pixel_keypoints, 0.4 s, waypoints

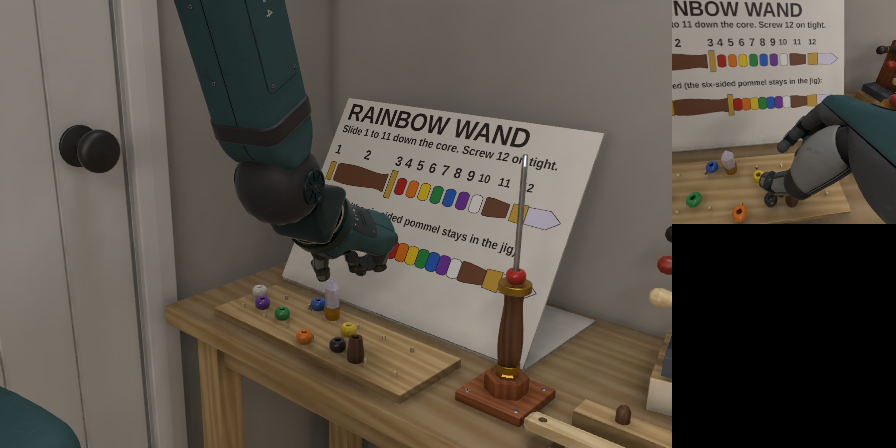R 9 53 850, -21 55 81, 94 -10 32, 17, tips 16 24 125, 15 70 126, 6 44 74. Camera 434, 0 -95 -31

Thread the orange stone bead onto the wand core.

R488568559450641553474634553t500500500i500500500m500500500
